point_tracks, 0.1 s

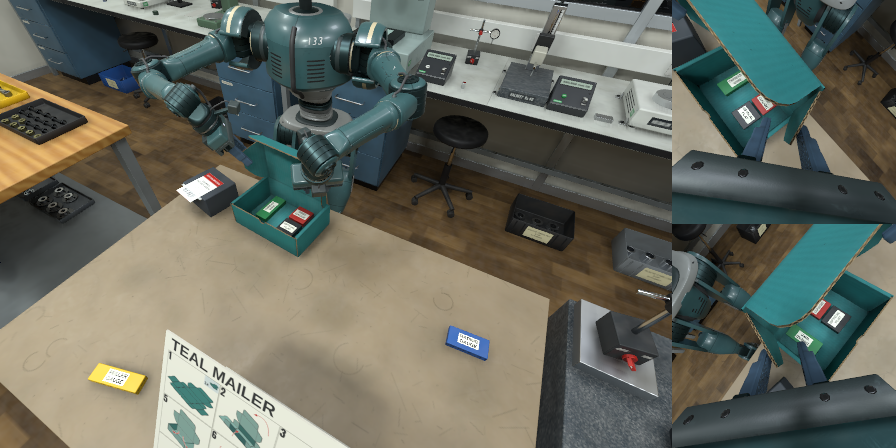R -250 -188 885, 49 45 75, 30 72 -63, 37. L -48 -91 800, -7 18 98, 99 -10 9, 37. Base. Camera 719, 3 -68 -74
0: (211.6, 126.0, 0.796)
1: (243.9, 149.4, 0.903)
2: (246.3, 161.5, 0.867)
10: (316.3, 170.8, 0.682)
11: (327.1, 185.9, 0.803)
12: (304.5, 187.9, 0.798)
base: (0.000, 0.000, 0.000)

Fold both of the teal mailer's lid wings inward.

0: (213.9, 123.7, 0.802)
1: (248.5, 150.8, 0.899)
2: (244.7, 164.0, 0.859)
10: (319.1, 169.6, 0.686)
11: (322.6, 183.7, 0.809)
12: (300.1, 190.2, 0.793)
